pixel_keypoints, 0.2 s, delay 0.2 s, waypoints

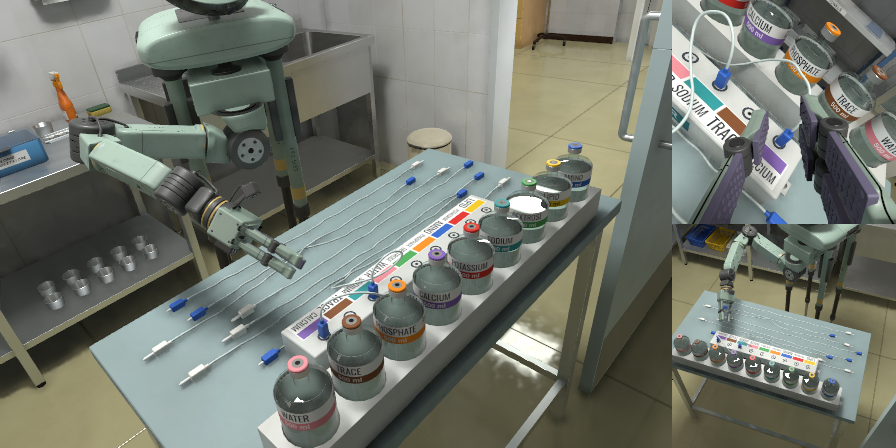R -77 65 855, 84 51 -18, -25 6 -97, 26. Base. Camera 666, -12 -84 -53

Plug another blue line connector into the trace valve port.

R386501469443560482436565479 B500500500
